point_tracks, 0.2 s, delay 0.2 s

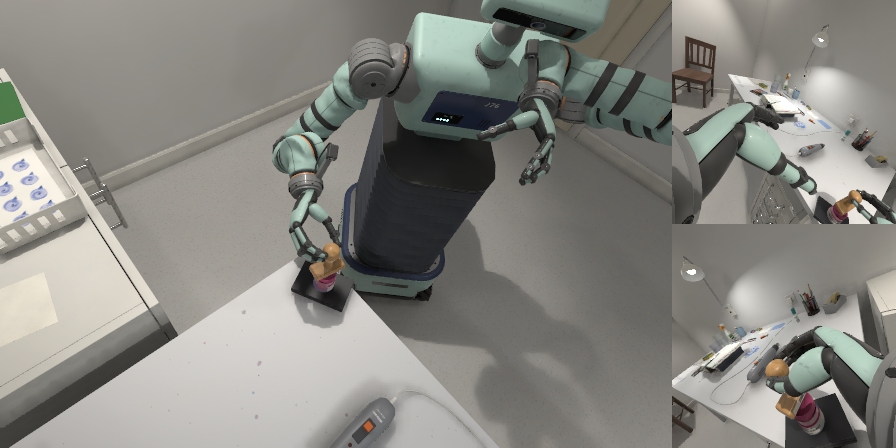R -12 42 677, 65 75 -10, -68 53 -50, 23, tips 12 22 104, 18 58 105, 3 58 105. L 268 -110 617, -83 56 -1, -50 -73 47, 81, tips 13 10 103, 18 -89 104, 3 -89 105. Camera 719, 13 -57 -81
0: (284.3, 196.2, 0.689)
1: (336.8, 240.4, 0.688)
2: (319.6, 254.4, 0.666)
3: (0.012, 0.022, 0.104)
4: (0.018, 0.058, 0.105)
5: (0.003, 0.058, 0.105)
10: (565.5, 112.0, 0.618)
11: (481.9, 134.2, 0.640)
12: (526.1, 175.3, 0.593)
13: (0.013, 0.010, 0.103)
14: (0.018, -0.089, 0.104)
15: (0.003, -0.089, 0.105)

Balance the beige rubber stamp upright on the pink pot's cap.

0: (284.3, 199.9, 0.698)
1: (333.4, 245.8, 0.693)
2: (322.2, 255.0, 0.679)
3: (0.014, 0.036, 0.100)
4: (0.018, 0.048, 0.102)
5: (0.004, 0.052, 0.103)
10: (565.4, 112.1, 0.618)
11: (481.9, 134.2, 0.640)
12: (526.2, 175.3, 0.593)
